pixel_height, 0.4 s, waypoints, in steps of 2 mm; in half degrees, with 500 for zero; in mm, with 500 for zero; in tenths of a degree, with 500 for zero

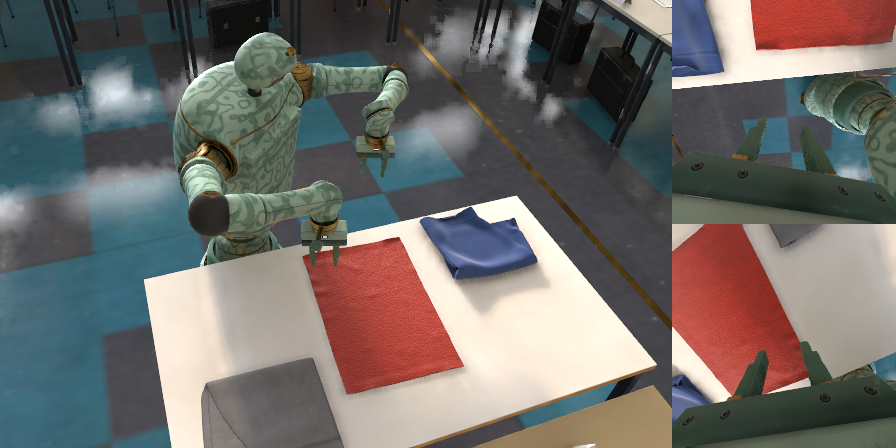R 15 1156 1044, 3 100 -3, -100 2 -3, 46. L 157 1162 1411, 1 100 2, -100 1 -1, 46. Base. Camera 2150, 3 70 71, 100 -4 0

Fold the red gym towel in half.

R335304487483482493500 L343209478500481496500 B500500500
